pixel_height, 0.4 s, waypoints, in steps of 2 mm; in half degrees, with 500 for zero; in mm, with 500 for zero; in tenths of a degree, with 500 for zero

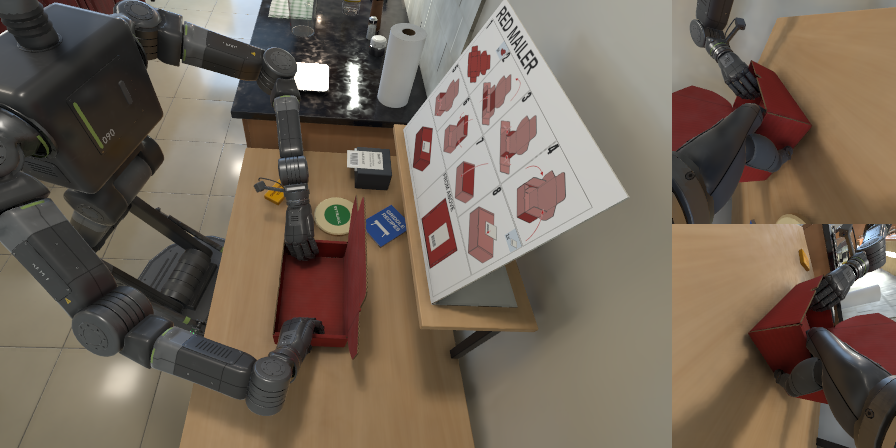R -5 818 220, 46 88 9, -13 -3 99, 8, tips 17 39 122, 22 63 125, 4 61 124, -13 59 121, -27 59 109. L -27 814 467, 32 94 -11, 15 6 99, 8, tips 14 -39 123, 21 -63 125, 4 -62 125, -13 -60 122, -27 -60 109. Base. Camera 1647, 6 82 56, 100 -7 0

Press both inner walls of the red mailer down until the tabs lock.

R303335440500500506517t498488501i500509500m500508501r500509500l499511501 L301240442501499502517t500513500i499495500m500495500r500492500l500491500 B500500500
